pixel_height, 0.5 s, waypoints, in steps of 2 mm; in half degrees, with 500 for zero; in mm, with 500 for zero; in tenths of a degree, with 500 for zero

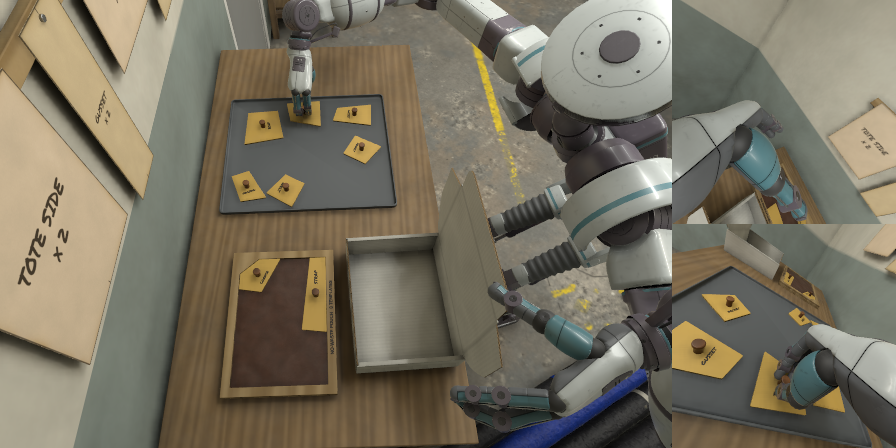R -104 939 943, -1 100 -1, -16 -1 -99, 6, tips 21 44 153, 34 69 155, 9 71 154. L 184 550 133, -83 33 45, 43 -15 89, 119, tips 21 13 152, 30 -130 154, 6 -130 154. Base. Camera 1834, -1 87 49, 100 1 0

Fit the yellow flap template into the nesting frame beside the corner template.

R303093474500500500494t500503499i500498499m500500499 L483343642t500500500 B500500500
